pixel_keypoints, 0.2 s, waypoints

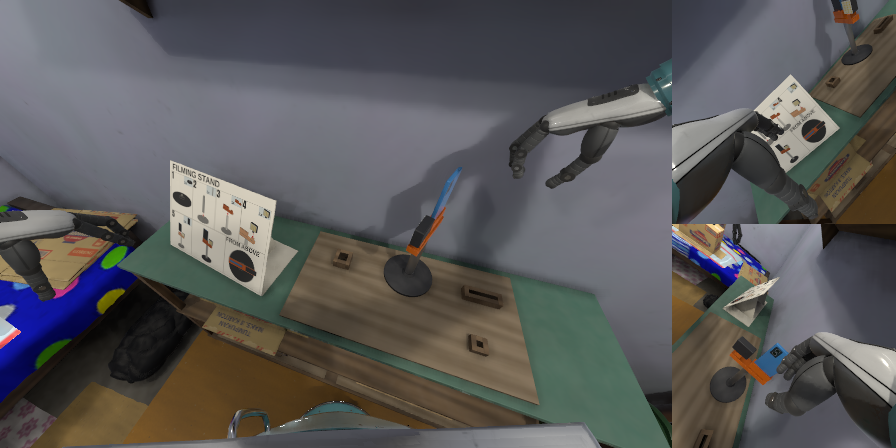R 335 -82 373, 1 68 73, -78 -46 43, 32, tips 15 23 124, 21 70 125, 4 70 125. L -413 67 375, 1 69 73, -46 65 -61, 96, tips 15 12 123, 21 -106 124, 4 -106 125. Base. Camera 641, 0 -69 -73

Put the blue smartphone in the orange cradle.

done
